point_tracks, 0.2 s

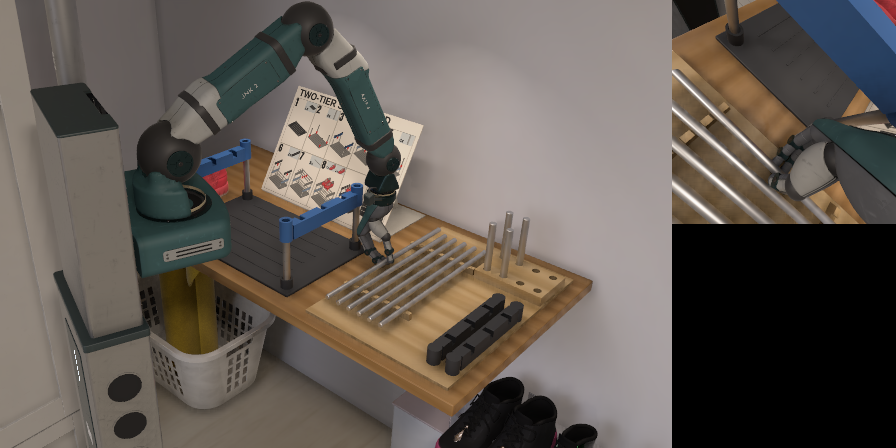R 114 80 1717, 44 90 4, -61 26 75, 7, tips 16 35 124, 24 58 125, 6 57 126. Base. Camera 929, 2 -88 -48
0: (362.0, 210.5, 1.713)
1: (389.0, 256.7, 1.707)
2: (381.0, 259.4, 1.727)
3: (0.016, 0.035, 0.124)
4: (0.024, 0.058, 0.125)
5: (0.006, 0.057, 0.126)
base: (0.000, 0.000, 0.000)

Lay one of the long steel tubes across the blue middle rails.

0: (362.5, 199.9, 1.700)
1: (388.5, 246.8, 1.697)
2: (382.7, 248.9, 1.712)
3: (0.016, 0.045, 0.121)
4: (0.023, 0.053, 0.123)
5: (0.006, 0.050, 0.123)
